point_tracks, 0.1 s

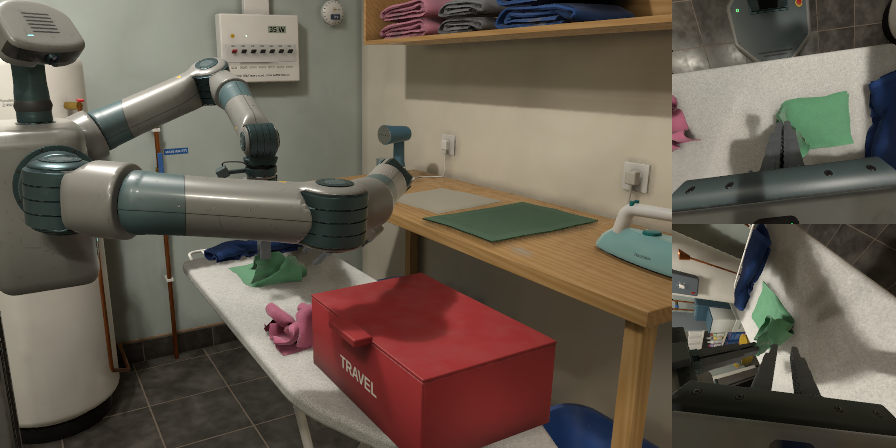R -49 67 1342, -62 61 50, 64 76 -13, 24. L -162 66 1364, 0 95 32, -46 -28 84, 2. Base. Camera 1369, -2 -97 -25
0: (346.7, 220.1, 1.282)
1: (306.7, 245.2, 1.345)
2: (319.2, 260.3, 1.339)
10: (261.4, 201.4, 1.326)
11: (261.8, 250.5, 1.373)
12: (265.3, 253.6, 1.354)
base: (0.000, 0.000, 0.000)

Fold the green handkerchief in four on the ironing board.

0: (346.6, 219.9, 1.282)
1: (306.6, 245.2, 1.345)
2: (319.1, 260.2, 1.339)
10: (256.9, 194.6, 1.342)
11: (258.0, 243.9, 1.386)
12: (261.3, 246.6, 1.368)
